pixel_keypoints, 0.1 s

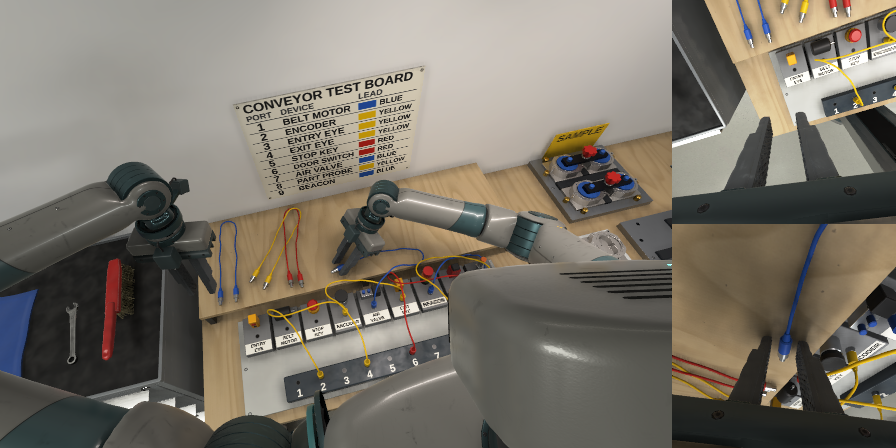R 13 117 1008, -38 69 62, 47 72 -51, 30. L -270 125 719, 7 67 74, 100 -8 -2, 30. Base. Camera 1861, -6 -54 -84

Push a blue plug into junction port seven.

R522518500502556492506565507 L342536500 B500500500
